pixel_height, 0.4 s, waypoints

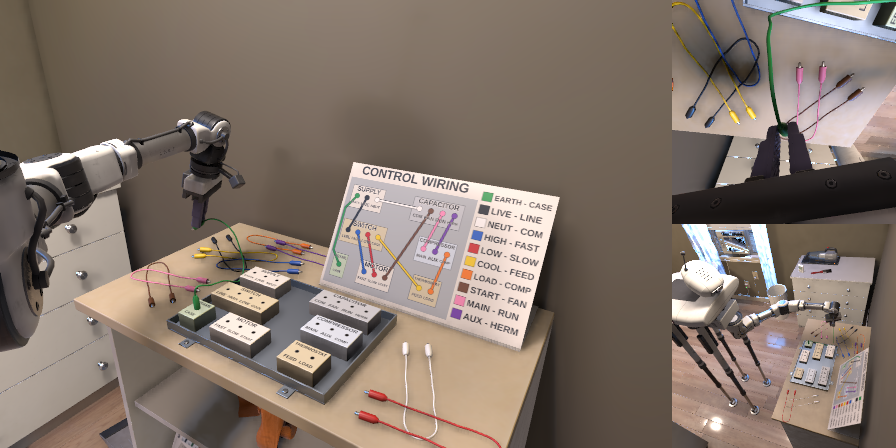R -320 416 1006, -24 97 5, -15 1 -99, 11. Base. Camera 560, 0 39 92, 100 -1 0

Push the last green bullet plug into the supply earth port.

R220223150505438449489 B500500500
